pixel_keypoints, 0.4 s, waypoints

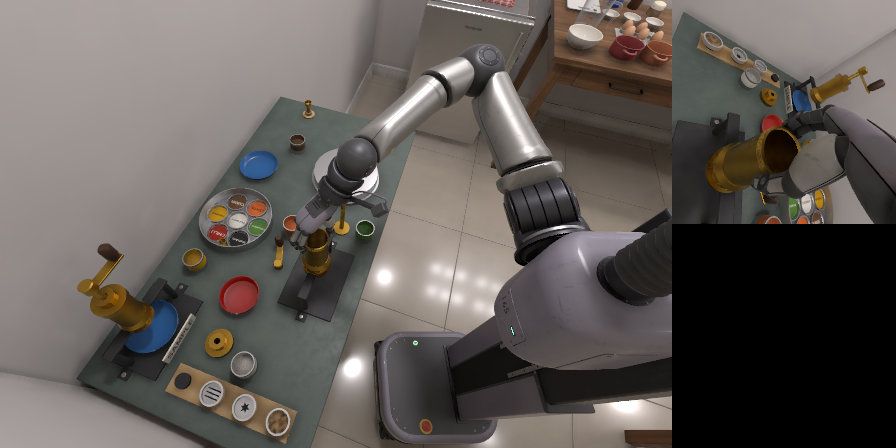R -42 34 678, -2 54 84, -84 45 -30, 47, tips 13 10 105, 20 69 105, 5 69 105, -9 36 47. Base. Camera 1652, 3 -54 -84

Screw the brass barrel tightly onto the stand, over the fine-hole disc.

R478479518489519512469536519t501521497i499489499m500490498r500500500 B500500500
